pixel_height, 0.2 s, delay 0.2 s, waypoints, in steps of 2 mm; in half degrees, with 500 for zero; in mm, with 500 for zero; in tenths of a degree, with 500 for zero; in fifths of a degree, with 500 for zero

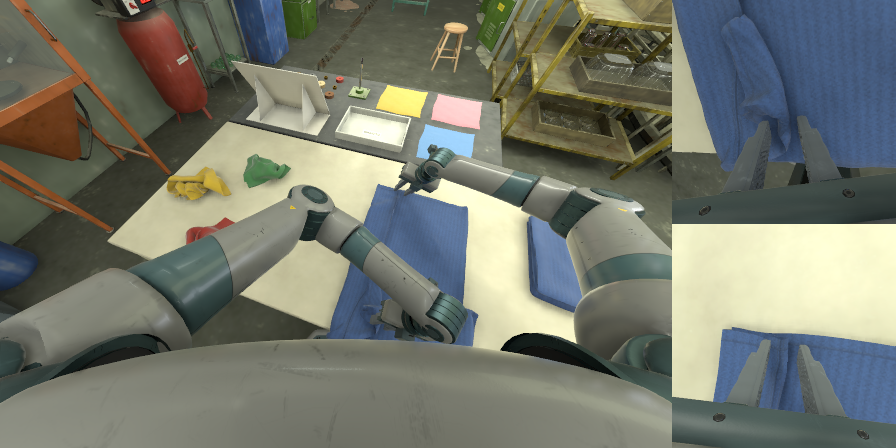R 266 703 599, -16 91 38, 90 29 -33, 34. L 127 698 99, -28 96 10, 90 29 -32, 34. Base. Head 0 58. Camera 1559, 0 85 53, 100 0 0

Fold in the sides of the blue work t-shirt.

R407184447494500482504 L384317450494500483504 B500500500
